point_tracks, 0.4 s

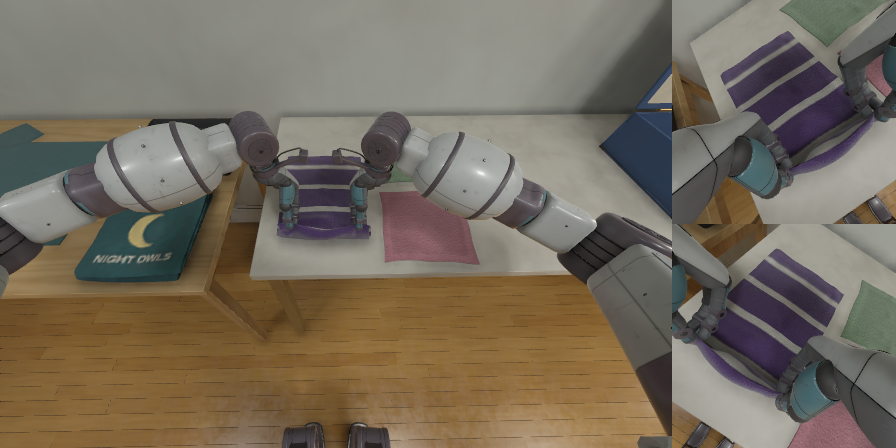R 63 -3 683, -4 94 34, -7 -35 94, 0, tips 22 50 152, 29 71 154, 6 69 153. L -127 -6 683, 4 93 36, -6 36 -93, 0, tips 23 -49 152, 30 -70 154, 6 -67 153. Base. Head 0 54. Camera 624, 0 -58 -81
0: (361.1, 178.2, 0.642)
1: (358.4, 223.0, 0.674)
2: (357.3, 220.5, 0.692)
3: (0.022, 0.050, 0.152)
4: (0.029, 0.071, 0.154)
5: (0.006, 0.069, 0.153)
10: (283.9, 177.3, 0.640)
11: (288.0, 222.1, 0.674)
12: (289.8, 219.5, 0.693)
13: (0.023, -0.049, 0.152)
14: (0.030, -0.070, 0.154)
15: (0.006, -0.067, 0.153)
base: (0.000, 0.000, 0.000)
head: (0.001, 0.950)

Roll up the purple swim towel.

0: (360.9, 177.3, 0.646)
1: (358.4, 222.2, 0.674)
2: (357.3, 220.0, 0.693)
3: (0.023, 0.062, 0.147)
4: (0.030, 0.062, 0.151)
5: (0.006, 0.068, 0.152)
10: (284.5, 176.2, 0.647)
11: (288.2, 221.1, 0.675)
12: (290.0, 218.9, 0.694)
13: (0.024, -0.069, 0.144)
14: (0.029, -0.055, 0.149)
15: (0.006, -0.064, 0.151)
head: (0.001, 0.952)
